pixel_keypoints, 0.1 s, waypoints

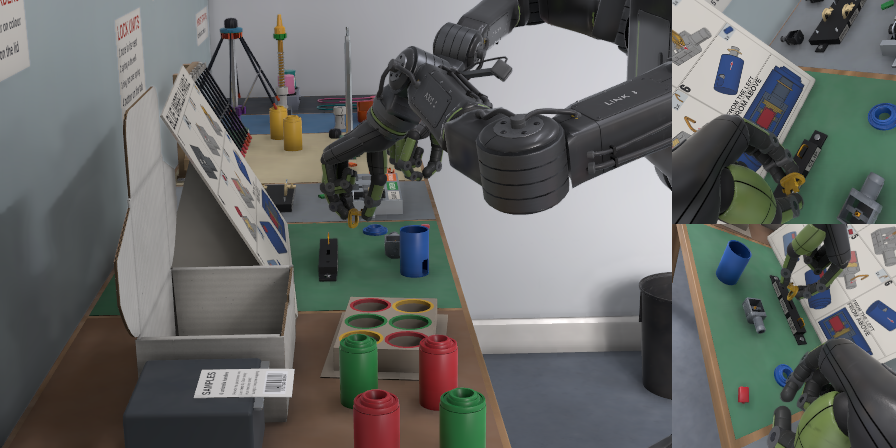R 131 -66 1726, 2 96 27, -71 20 -68, 0, tips 18 37 107, 18 58 108, 7 43 74, -10 40 66, -21 39 59. L 29 -21 1560, 1 96 29, 85 14 -50, 16, tips 15 -31 124, 23 -62 126, 6 -62 126, -10 -41 62, -22 -40 56. Base. Camera 486, -2 -96 -28

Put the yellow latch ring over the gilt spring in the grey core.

R585320499588433499579436499t500500500i500499500m500500499r500500500l499500499 L526350502534478502523474501t501494499i500502499m500502499r500501500l501501500 B500499500
